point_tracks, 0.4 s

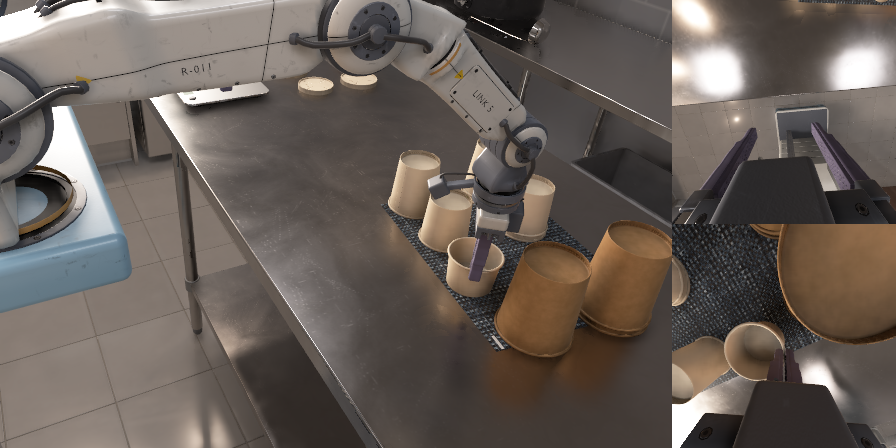R 214 71 916, -4 75 66, -21 64 -74, 3. L -185 -234 920, -6 81 58, 48 54 -70, 80. Camera 638, 6 -81 -58
0: (491.3, 209.3, 0.837)
1: (474.9, 264.3, 0.924)
2: (474.4, 274.6, 0.908)
10: (209.8, -10.1, 0.851)
11: (225.9, 82.9, 0.886)
12: (204.1, 59.6, 0.955)

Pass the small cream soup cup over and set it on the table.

0: (493.8, 198.7, 0.825)
1: (476.8, 256.1, 0.911)
2: (476.5, 265.2, 0.896)
10: (219.5, -6.1, 0.848)
11: (234.0, 85.7, 0.887)
12: (213.9, 64.6, 0.949)
